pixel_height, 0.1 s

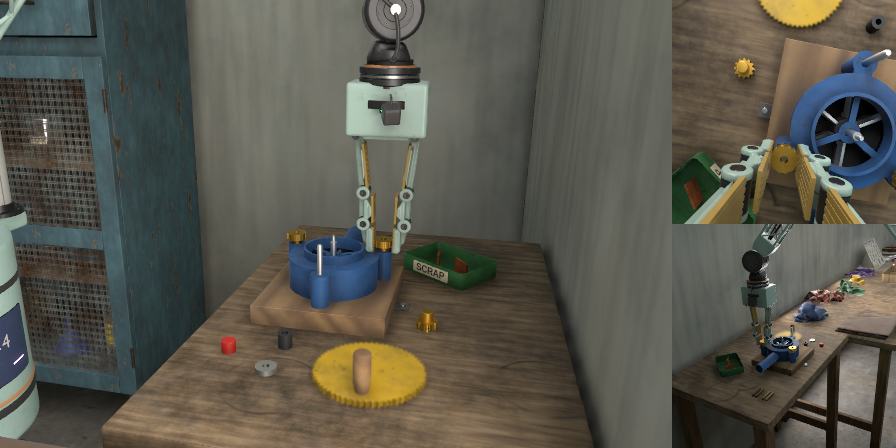R 78 304 912, -1 100 0, -98 -1 18, 28. Base. Camera 407, 0 30 95, 100 -1 0

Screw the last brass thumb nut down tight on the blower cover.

R383235102500542499472 B500500500
